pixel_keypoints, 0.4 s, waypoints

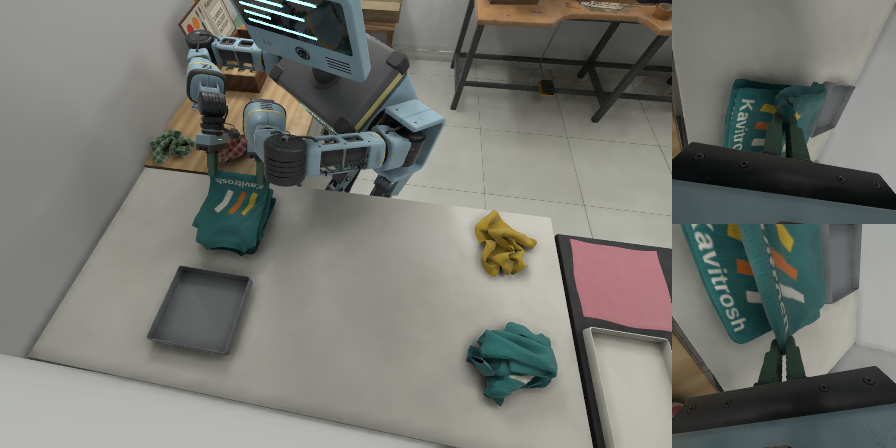R -397 -167 1055, -11 94 33, -16 31 -94, 7. L -238 -139 1036, -9 94 34, -16 32 -93, 7. Base. Camera 1741, -3 -52 -86

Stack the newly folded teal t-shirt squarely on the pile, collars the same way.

R383373541384427535381429544 L430385542428439545430438536
